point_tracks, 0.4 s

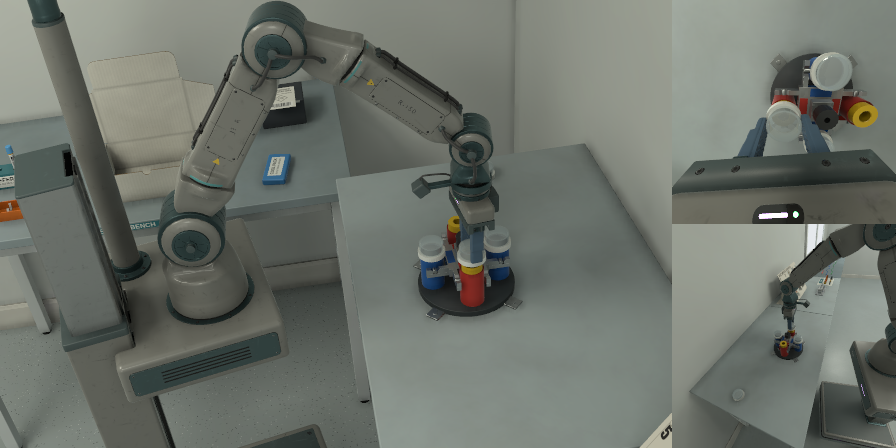R 241 41 1559, 10 80 60, -19 -57 80, 44. Base. Camera 1976, -11 -80 -60
0: (470.0, 190.8, 1.488)
1: (476.3, 256.9, 1.534)
2: (464.9, 235.6, 1.585)
base: (0.000, 0.000, 0.000)

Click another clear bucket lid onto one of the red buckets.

0: (470.1, 195.6, 1.494)
1: (475.4, 259.6, 1.544)
2: (465.9, 241.5, 1.587)
